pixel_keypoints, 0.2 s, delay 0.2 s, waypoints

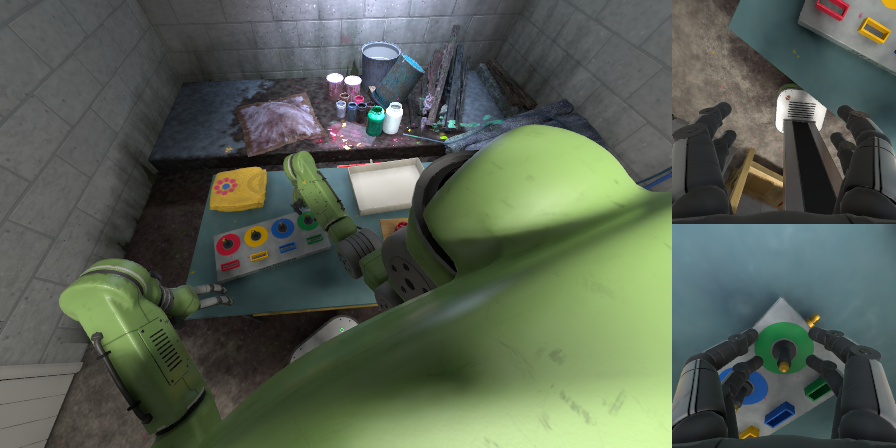R -101 -47 871, 1 47 88, 91 36 -20, 55, tips 19 -36 146, 18 35 147, -18 34 146, -18 -34 146. L -332 223 548, 0 49 87, 76 -57 32, 119, tips 18 68 147, 18 -67 147, -18 -67 147, -18 67 147. Base. Head -37 60. Camera 801, 0 -49 -87

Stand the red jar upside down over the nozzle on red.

R485436438477461447498474443t500500500i500501500m500502500r500497500 L333621500381605501346666499t500487500i500518500m500518500r500482500 B500500500
